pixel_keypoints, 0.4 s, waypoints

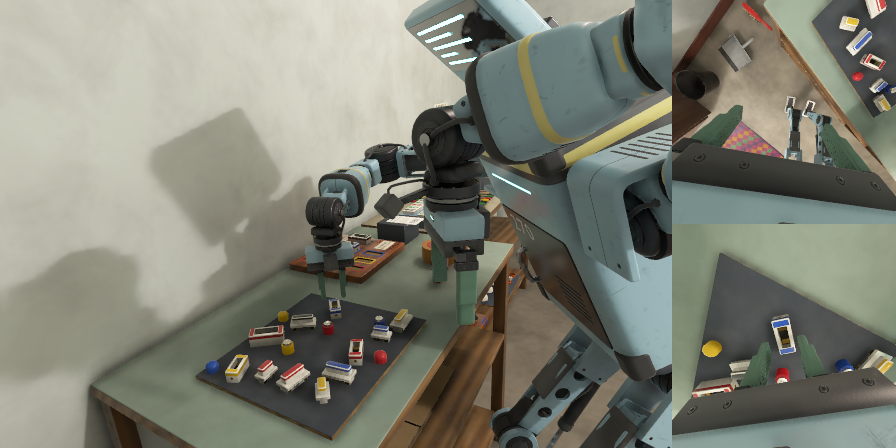R -7 169 1044, 9 95 29, 99 -11 6, 37. L 155 91 571, 8 95 30, -2 -30 95, 110. Base. Camera 539, -9 -95 -30

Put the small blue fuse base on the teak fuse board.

R494553510487621510509617510 L613471500 B500500500
